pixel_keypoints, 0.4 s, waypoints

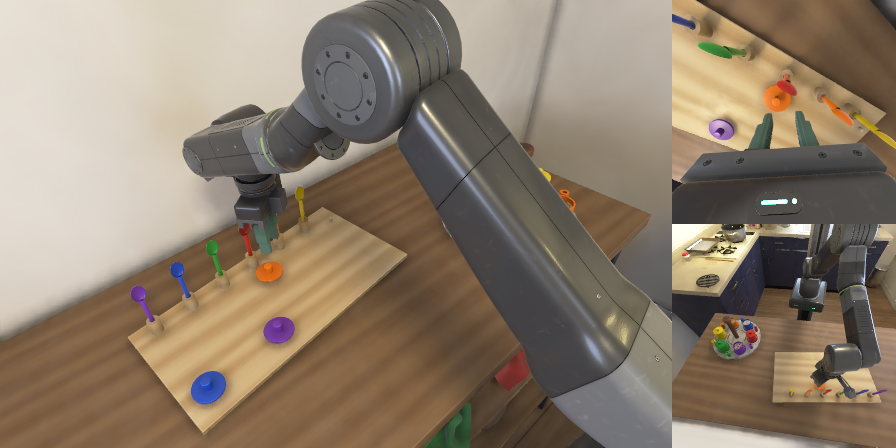R -127 30 818, 7 77 64, 20 -64 74, 32. Base. Camera 631, -7 -77 -64

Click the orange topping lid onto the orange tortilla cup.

R415469510422557510432530509 B500500500
